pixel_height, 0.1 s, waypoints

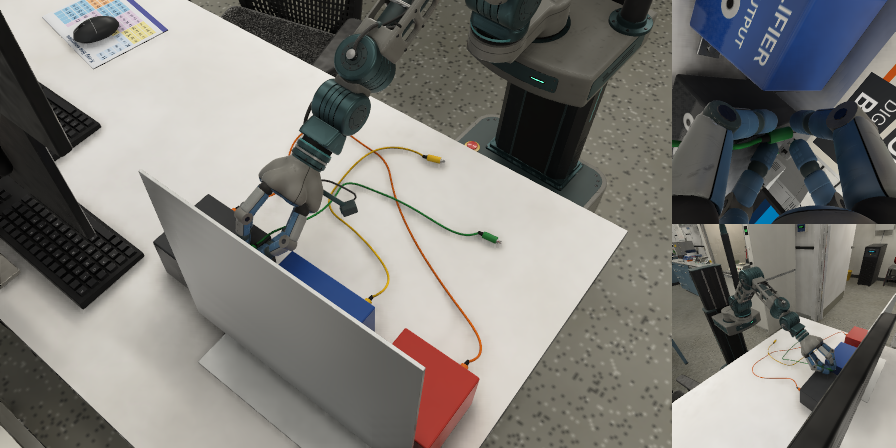R -169 880 600, -56 55 -62, -53 -81 -25, 25, tips 0 -22 157, 21 0 157, 0 21 158, -22 0 158. Camera 994, -3 81 59, 100 4 0

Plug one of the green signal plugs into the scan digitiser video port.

R252247114500500500499t500501500i500500500m500500500r499500500
